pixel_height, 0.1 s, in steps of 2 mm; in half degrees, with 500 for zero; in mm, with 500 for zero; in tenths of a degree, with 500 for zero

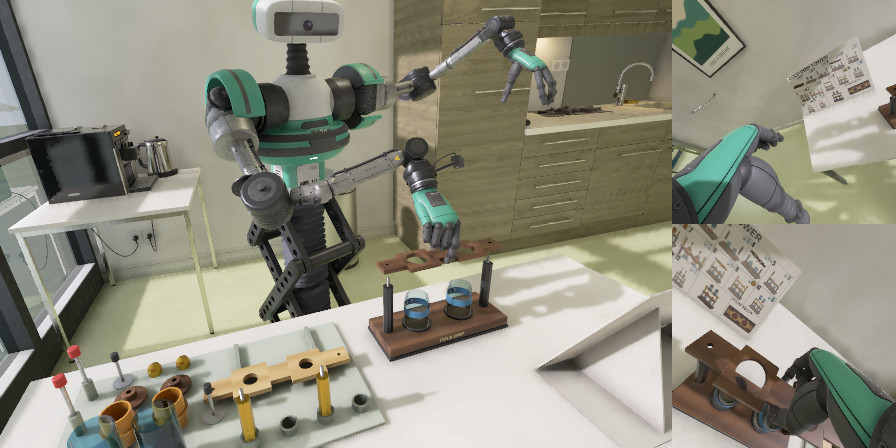R 206 372 715, 0 100 1, 32 1 -95, 21, tips 15 21 124, 15 70 125, 6 45 63, -10 43 56, -22 42 51. L 520 104 1096, 0 100 0, -61 0 79, 96, tips 15 12 123, 21 -106 124, 4 -106 125, -13 -107 122, -28 -104 102. Base. Camera 1309, -2 38 92, 100 5 0

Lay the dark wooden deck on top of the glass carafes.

R441254465500500500485t503526493i503476493m500499500r500500500l500500500 L523098603
